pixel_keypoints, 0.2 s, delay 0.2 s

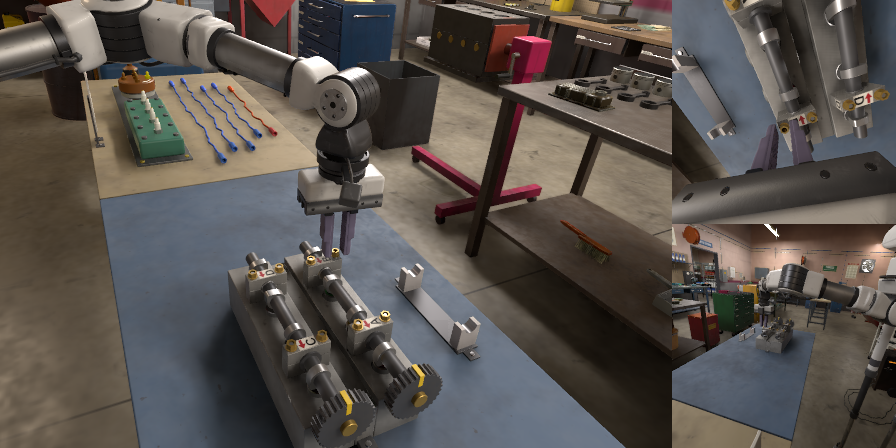R 0 33 710, -6 85 53, -94 12 -31, 17. Base. Camera 530, 6 -85 -52

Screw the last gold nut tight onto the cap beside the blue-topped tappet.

R505423500506530497492533504 B500500500
